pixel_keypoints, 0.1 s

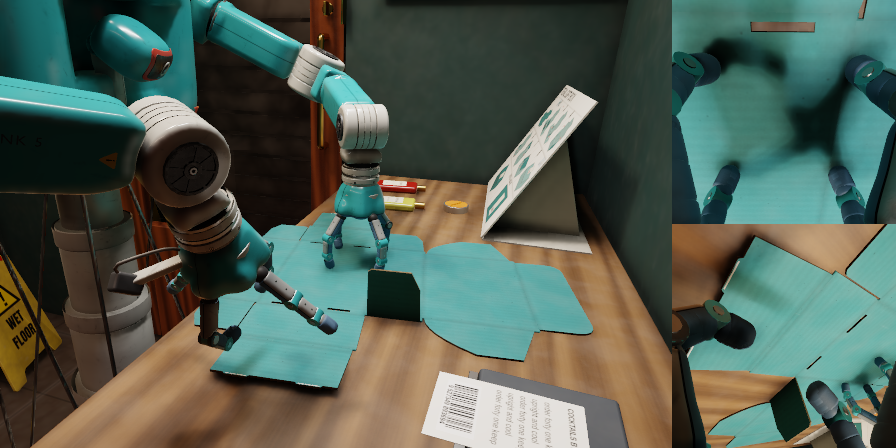R -93 95 501, 15 71 69, 35 -69 63, 47, tips 0 -30 111, 96 0 108, 0 30 111, -95 0 109. L 37 51 786, -2 94 35, 83 -19 53, 97, tips 0 55 123, 56 0 123, 0 -55 123, -56 0 123. Base. Camera 340, 1 -94 -35

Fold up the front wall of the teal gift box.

R352491586373644561416580550t500500501i499500500m500499500r498500498 L521451511544540508492562512t500500500i507500500m500503501r505500501 B500500500
